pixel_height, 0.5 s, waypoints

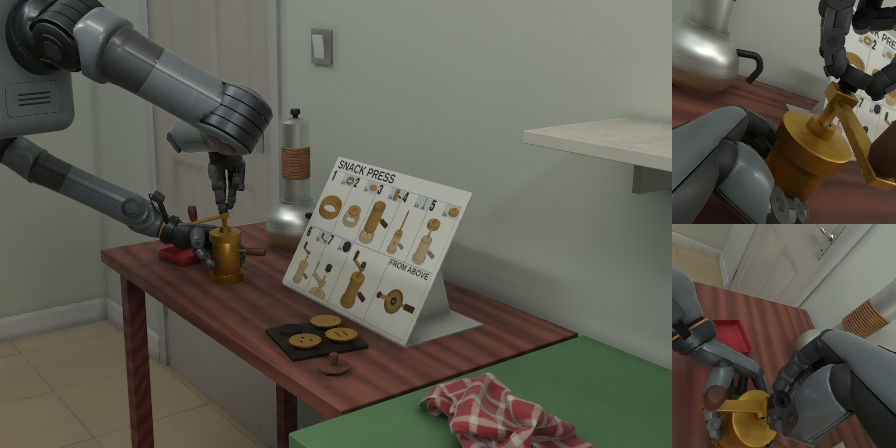R -236 448 1794, 0 100 -1, 13 1 99, 14, tips 16 30 123, 25 62 124, 6 59 124, -13 42 57. L -236 574 1796, 54 47 -70, -79 0 -61, 49, tips 17 -13 123, 26 -79 125, 6 -80 125, -14 -43 57. Base. Camera 616, 0 27 96, 100 0 0

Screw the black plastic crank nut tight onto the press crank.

R223203166500618499486t502518494i499492498m500492496r500499501 L225259042500500500485t505457487i498522495m500523494r500500500 B500500500
